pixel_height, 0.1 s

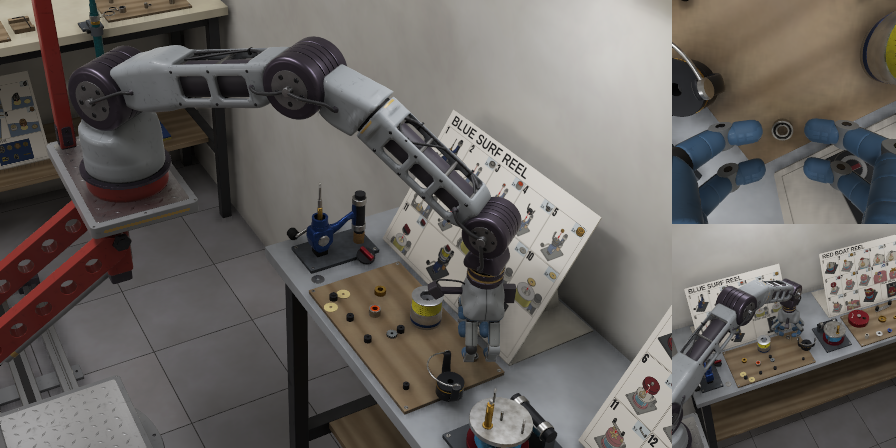R 251 1079 1172, 0 100 0, 1 0 100, 32, tips 18 -24 131, 18 24 130, -18 24 130, -18 -24 130. Base. Camera 1105, 1 58 82, 100 -1 0

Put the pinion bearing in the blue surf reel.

R475346025500500499500t500500500i500500500m500500500r500500500
